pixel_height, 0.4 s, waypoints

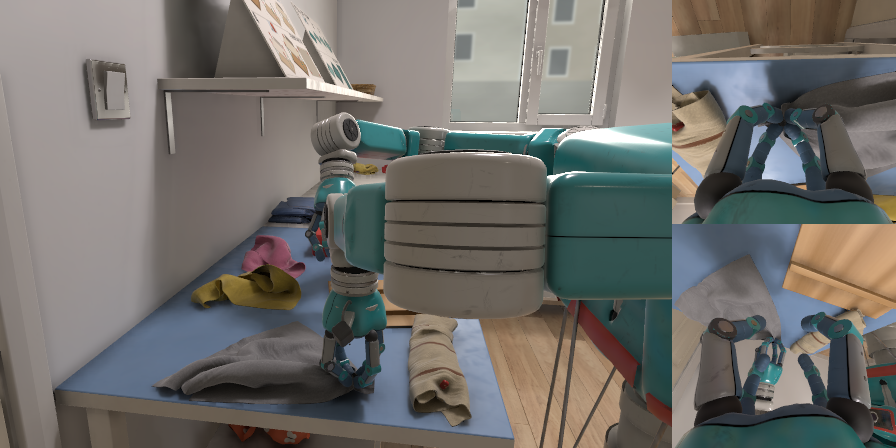R 7 241 758, 3 89 -46, 91 -22 -36, 55, tips 0 -35 123, 33 0 123, 0 33 123, -33 0 123. L 24 348 551, 0 100 -1, -82 0 -57, 6, tips 0 9 119, 9 0 119, 0 -10 119, -8 0 119. Base. Camera 371, 0 24 97, 100 0 0

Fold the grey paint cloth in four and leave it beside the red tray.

R328258123519482506498t500501500i500500500m500499501r501500501 L353377022500500499494t500487492i478500485m500522485r522500485 B500500500
